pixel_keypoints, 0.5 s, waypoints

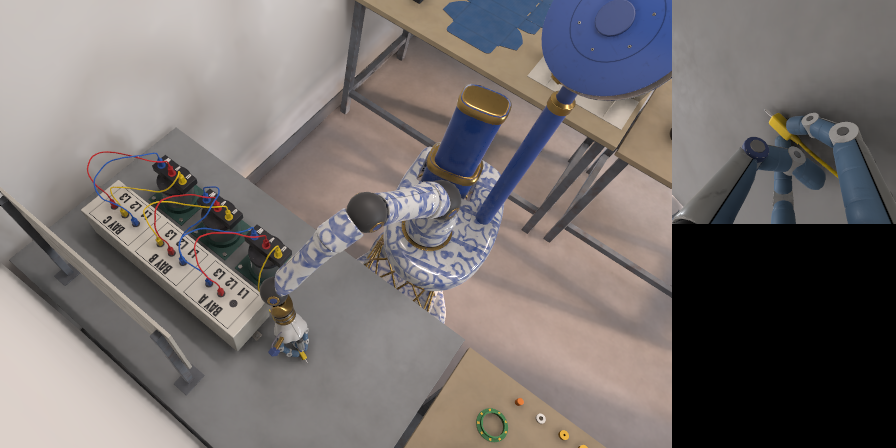R -101 366 1471, 23 77 60, -58 -39 72, 22, tips 0 28 101, 12 5 143, -14 7 146. Base. Camera 1488, 8 -48 -87

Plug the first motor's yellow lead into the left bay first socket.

R452648500467693504461685496t500501500i486493491m515492492 B500500500
